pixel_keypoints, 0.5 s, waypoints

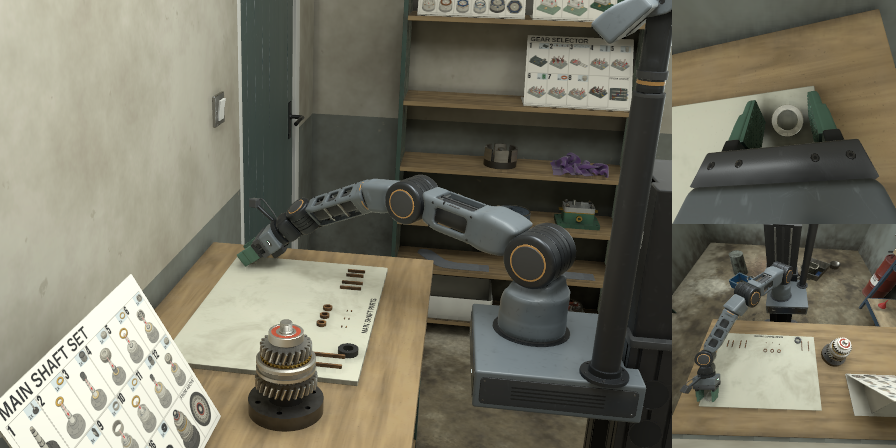R -229 77 2024, -80 52 31, 15 -33 93, 54. Base. Camera 793, 2 -94 -34

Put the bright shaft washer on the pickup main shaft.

R447508500410548510413541491 B501500500
